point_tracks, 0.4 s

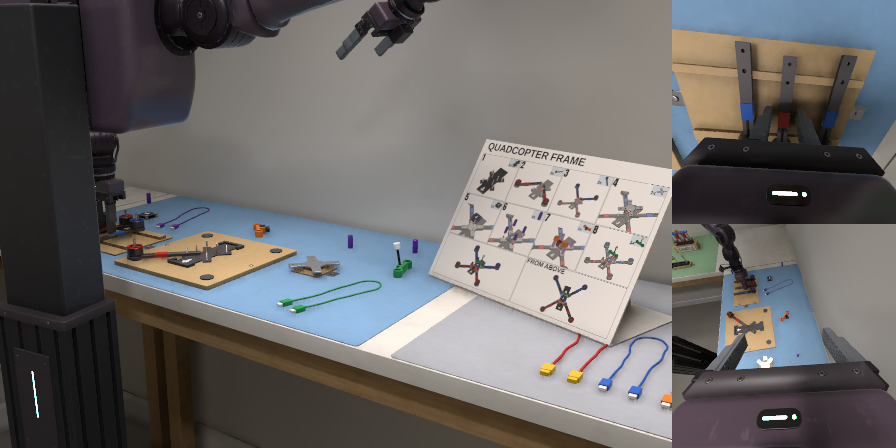R 53 -346 1461, -57 47 67, 66 -22 71, 110. L -555 8 1765, 0 96 26, -82 -15 56, 33. Base. Camera 494, -1 -96 -26
0: (399.2, 9.6, 1.380)
1: (339.9, 51.3, 1.415)
2: (381.5, 47.9, 1.508)
10: (100.5, 177.5, 1.733)
11: (97.8, 224.6, 1.780)
12: (111.9, 228.0, 1.750)
base: (0.000, 0.000, 0.000)

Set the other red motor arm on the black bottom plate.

0: (399.2, 9.6, 1.380)
1: (339.9, 51.3, 1.415)
2: (381.5, 47.8, 1.508)
10: (100.3, 177.4, 1.733)
11: (102.0, 225.6, 1.771)
12: (107.4, 226.9, 1.759)
